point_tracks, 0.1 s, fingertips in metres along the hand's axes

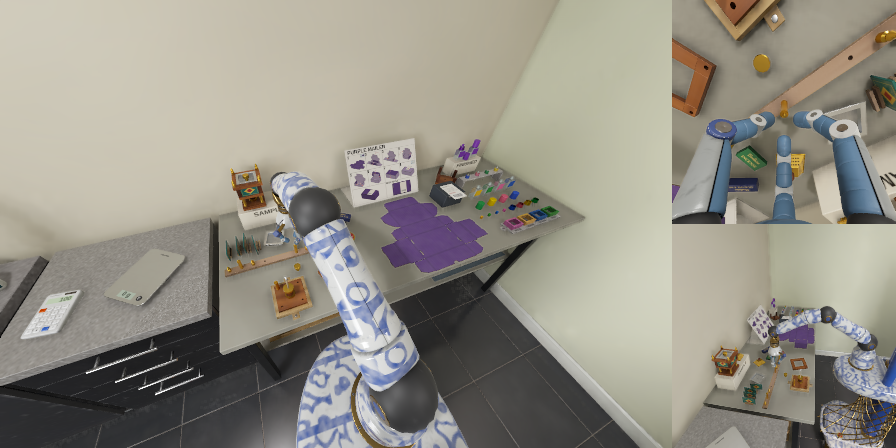R -167 56 872, 0 72 69, -70 -50 52, 26, tips 0 -21 146, 18 10 146, -18 11 147. Base. Camera 759, 0 -71 -70
0: (287.5, 214.4, 0.789)
1: (295.6, 240.6, 0.860)
2: (288.5, 234.3, 0.884)
3 thumb: (0.000, -0.021, 0.146)
4 index: (0.018, 0.010, 0.146)
5 middle: (-0.018, 0.011, 0.147)
base: (0.000, 0.000, 0.000)

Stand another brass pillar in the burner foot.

0: (288.9, 217.4, 0.805)
1: (296.9, 242.6, 0.877)
2: (289.8, 236.5, 0.900)
5 middle: (-0.018, 0.011, 0.146)
